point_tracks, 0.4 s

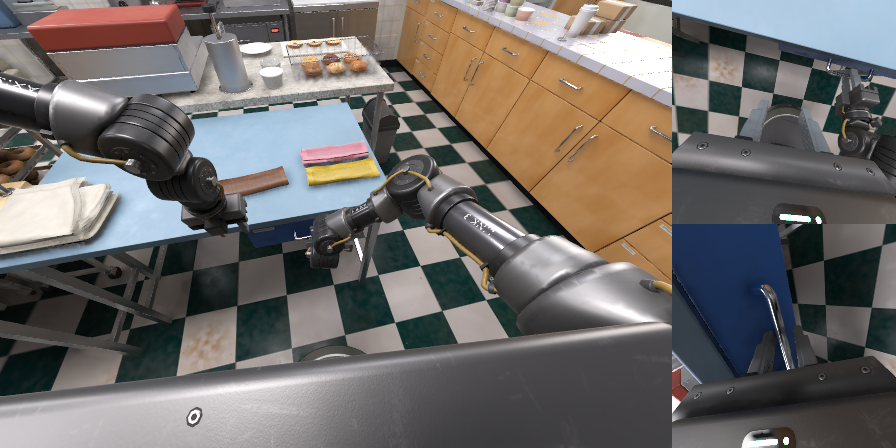R -66 43 807, -17 -20 97, 15 96 22, 27. L -249 14 546, -4 41 91, 98 -17 12, 44. Base. Head -6 54. Camera 1423, 0 -58 -81
0: (320.0, 244.6, 0.692)
1: (315.5, 228.7, 0.802)
2: (317.7, 241.1, 0.813)
10: (209.8, 205.0, 0.436)
11: (246.4, 226.5, 0.549)
12: (219.3, 231.0, 0.542)
base: (0.000, 0.000, 0.000)
head: (-0.099, 0.948)

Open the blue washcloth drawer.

0: (320.0, 244.6, 0.692)
1: (316.0, 231.0, 0.804)
2: (317.4, 238.8, 0.811)
10: (209.9, 205.0, 0.436)
11: (246.5, 226.6, 0.549)
12: (219.4, 231.1, 0.542)
head: (-0.100, 0.947)
